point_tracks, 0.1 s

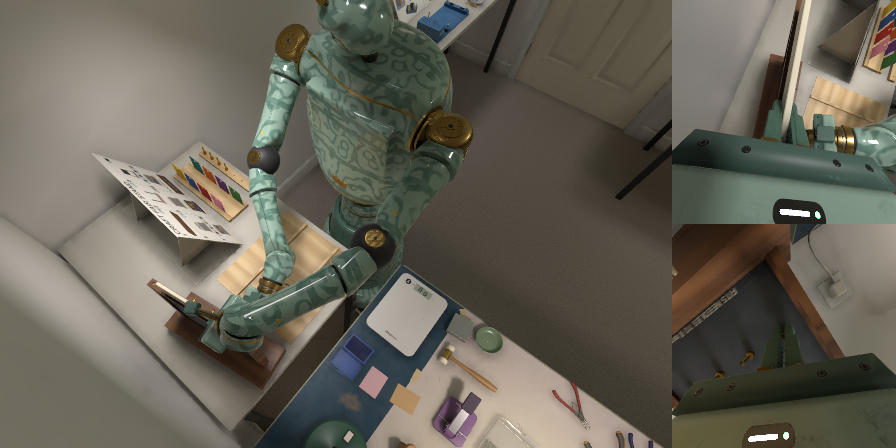R -223 294 1019, -35 92 -17, 81 21 -55, 5. L -276 220 892, -52 16 84, 49 -75 45, 8. Base. Camera 1156, 0 -50 -87
0: (266.8, 292.3, 1.039)
1: (246.0, 334.4, 1.026)
2: (252.5, 337.9, 1.012)
10: (228.9, 322.8, 0.791)
11: (217.4, 314.7, 0.898)
12: (209.8, 325.1, 0.886)
base: (0.000, 0.000, 0.000)

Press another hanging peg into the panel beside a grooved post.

0: (266.0, 292.9, 1.039)
1: (245.6, 335.4, 1.024)
2: (250.9, 338.2, 1.013)
10: (229.4, 324.5, 0.800)
11: (217.6, 317.3, 0.906)
12: (212.1, 324.8, 0.898)
